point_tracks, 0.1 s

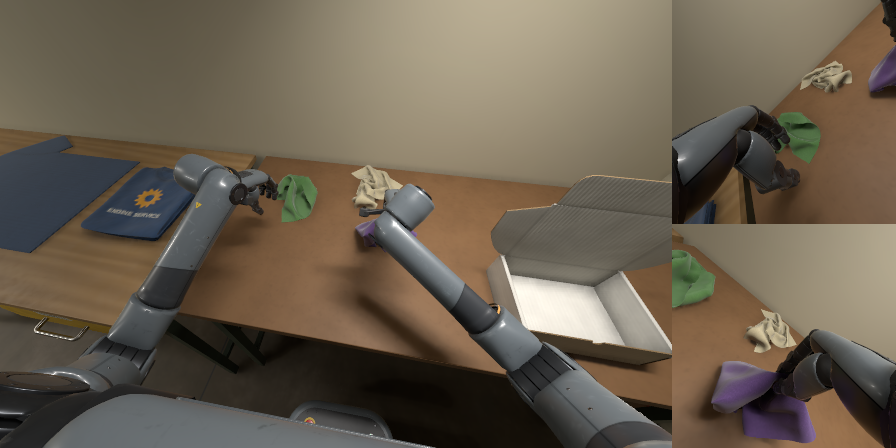R 149 -17 698, 2 55 84, 15 -83 54, 0, tips 15 37 125, 24 53 126, 6 53 126, -13 48 121. L -198 -61 685, 6 56 82, -40 77 -50, 41, tips 17 -18 124, 26 -75 124, 6 -76 125, -15 -75 121. Base. Head 9 49. Camera 625, 0 -66 -75
0: (394.6, 189.2, 0.597)
1: (386.7, 219.8, 0.692)
2: (386.9, 214.1, 0.703)
3: (0.015, 0.037, 0.125)
4: (0.024, 0.053, 0.126)
5: (0.006, 0.053, 0.126)
6: (-0.013, 0.048, 0.121)
10: (250.0, 169.8, 0.586)
11: (258.7, 209.4, 0.670)
12: (270.3, 193.8, 0.700)
13: (0.017, -0.018, 0.124)
14: (0.026, -0.075, 0.124)
15: (0.006, -0.076, 0.125)
16: (-0.015, -0.075, 0.121)
base: (0.000, 0.000, 0.000)
head: (0.151, 0.852)

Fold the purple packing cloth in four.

0: (393.6, 202.0, 0.591)
1: (385.9, 229.6, 0.689)
2: (386.2, 223.5, 0.699)
3: (0.021, 0.072, 0.109)
4: (0.022, 0.033, 0.117)
5: (0.006, 0.041, 0.120)
6: (-0.012, 0.048, 0.121)
10: (249.9, 169.8, 0.586)
11: (258.7, 209.4, 0.670)
12: (270.3, 193.8, 0.700)
16: (-0.016, -0.075, 0.121)
